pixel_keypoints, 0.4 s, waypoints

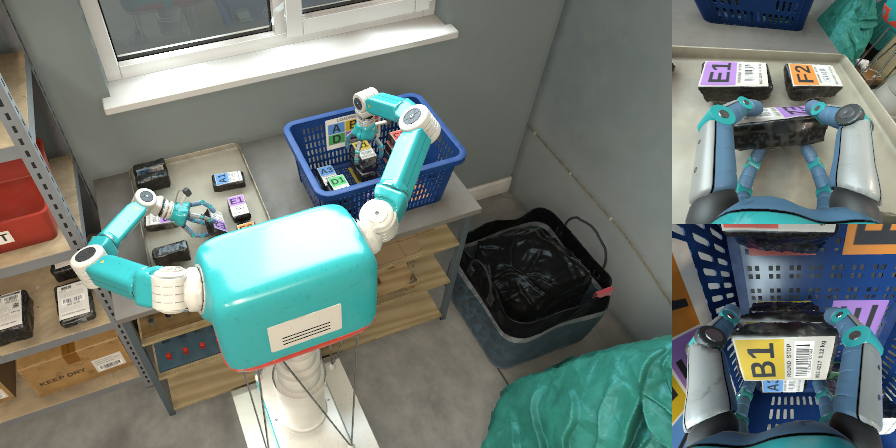R 97 -256 2010, -1 67 74, -41 67 -61, 114, tips 0 -65 124, 62 0 124, 0 62 124, -60 0 124. L -414 -6 1872, 86 28 43, 47 -8 -88, 65, tips 0 39 123, 38 0 123, 0 -39 123, -39 0 123. Base. Camera 1447, 0 -67 -75

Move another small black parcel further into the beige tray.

R528337487535361489519398485t500497499i506500499m500506499r492500499 L331479493374492480363497506t500527500i527500500m500473501r472500500
